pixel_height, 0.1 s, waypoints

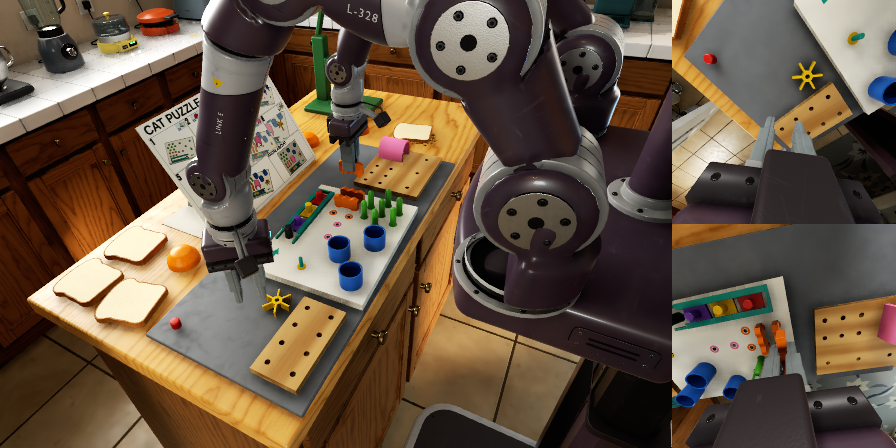R 4 522 857, 1 100 0, 45 -1 89, 10. L -168 511 469, -1 100 0, 98 1 19, 27. Base. Camera 640, -4 63 77, 100 6 0

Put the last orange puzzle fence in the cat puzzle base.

R343170117499503501490 L249289129500499500500 B500500500
